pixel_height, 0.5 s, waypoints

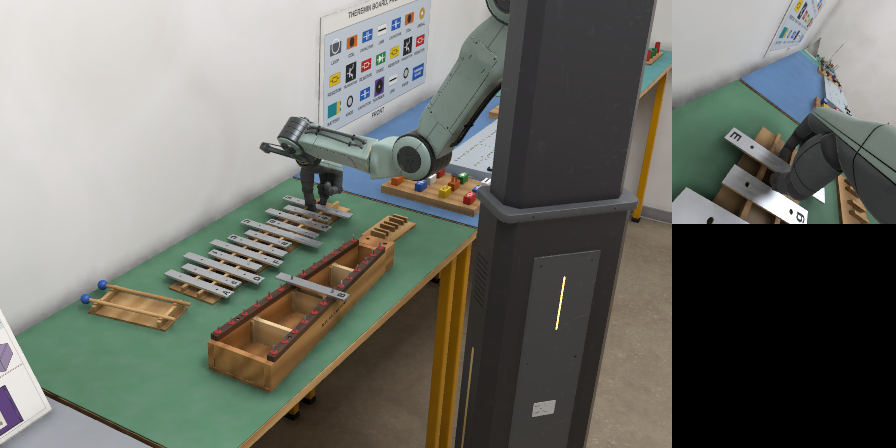R -20 964 2073, 1 100 3, 53 -3 85, 15, tips 19 32 149, 20 80 150, 8 52 90, -14 49 79. Base. Camera 994, 1 44 90, 100 -3 0

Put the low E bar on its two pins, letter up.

R317202030500500500485t501508499i501489498m500500498r500500499 B500500500
